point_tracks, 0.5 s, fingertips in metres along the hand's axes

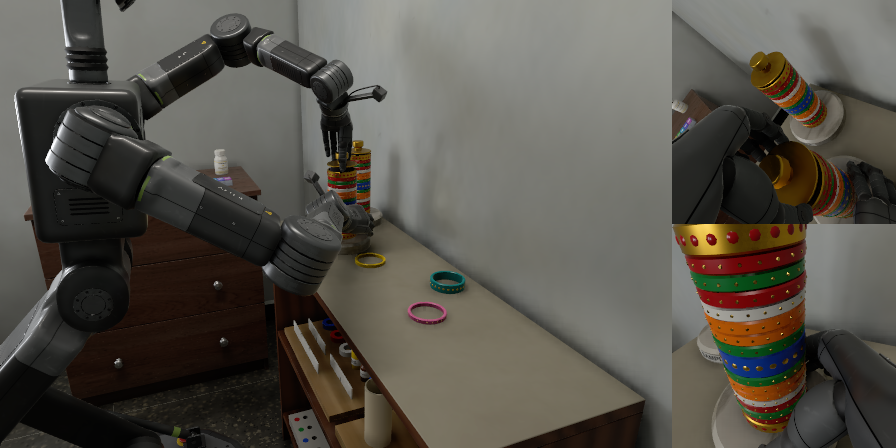R 18 15 1238, -24 45 86, 85 -32 41, 96, tips 17 -11 123, 21 105 124, 4 105 125, -12 105 122, -28 102 104. L 19 -151 1190, 1 94 34, -11 33 -94, 64, tips 16 -8 124, 21 -86 125, 4 -88 125, -12 -84 121, -28 -84 109. Base. Camera 475, -1 -94 -34
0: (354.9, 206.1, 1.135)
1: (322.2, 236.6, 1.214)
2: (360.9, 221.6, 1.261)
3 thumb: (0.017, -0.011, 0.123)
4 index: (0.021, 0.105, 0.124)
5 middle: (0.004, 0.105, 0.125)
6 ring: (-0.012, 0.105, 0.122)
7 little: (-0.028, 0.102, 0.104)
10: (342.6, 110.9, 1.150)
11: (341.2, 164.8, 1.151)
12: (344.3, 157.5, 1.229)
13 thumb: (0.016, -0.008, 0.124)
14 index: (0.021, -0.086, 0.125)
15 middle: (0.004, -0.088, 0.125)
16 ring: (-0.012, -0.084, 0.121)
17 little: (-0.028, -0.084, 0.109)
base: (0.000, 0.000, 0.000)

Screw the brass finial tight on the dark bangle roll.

0: (354.9, 207.7, 1.135)
1: (323.7, 237.4, 1.216)
2: (359.2, 224.1, 1.260)
3 thumb: (0.013, -0.005, 0.124)
6 ring: (-0.013, 0.093, 0.124)
7 little: (-0.028, 0.103, 0.103)
10: (341.5, 110.9, 1.150)
11: (328.4, 162.2, 1.178)
12: (354.5, 159.9, 1.201)
13 thumb: (0.014, -0.021, 0.123)
14 index: (0.020, -0.078, 0.125)
15 middle: (0.004, -0.081, 0.125)
16 ring: (-0.012, -0.081, 0.121)
17 little: (-0.028, -0.082, 0.109)
